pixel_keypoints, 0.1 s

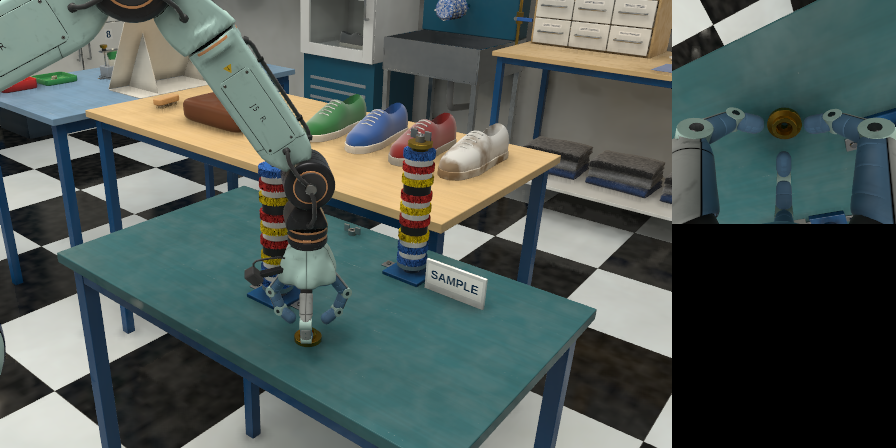R -44 164 1069, -1 91 40, 1 -40 91, 48, tips 0 -32 133, 28 16 133, -28 16 133. Base. Camera 612, 2 -91 -41

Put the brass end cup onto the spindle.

R471563506470681504472643508t500500500i500500500m500500500 B500500500
